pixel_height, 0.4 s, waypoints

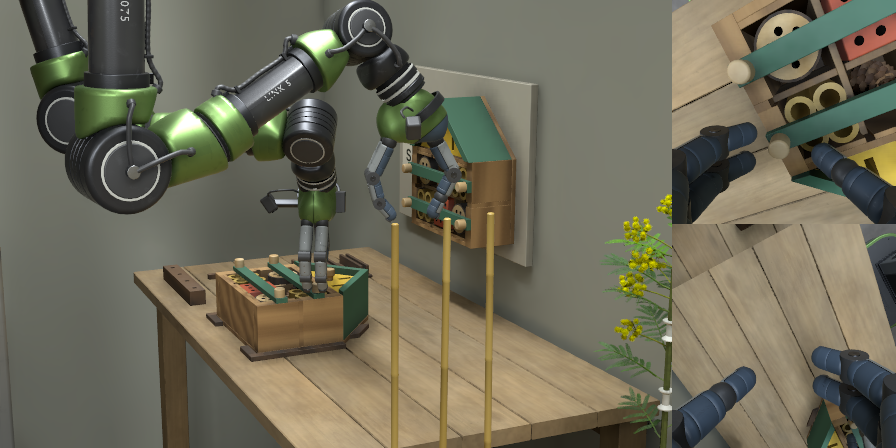R 96 294 1413, 0 100 0, -100 0 -5, 40, tips 0 -29 145, 12 28 146, -12 28 147. L -31 446 1623, -1 100 -8, 13 8 99, 39, tips 0 29 145, 12 -28 146, -12 -28 147. Base. Camera 555, 0 22 98, 100 1 0

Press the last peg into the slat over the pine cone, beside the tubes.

R410206261499500499499t500500500i500500500m500500500 L298237159499499500512t500506500i500494500m500494500 B500500500
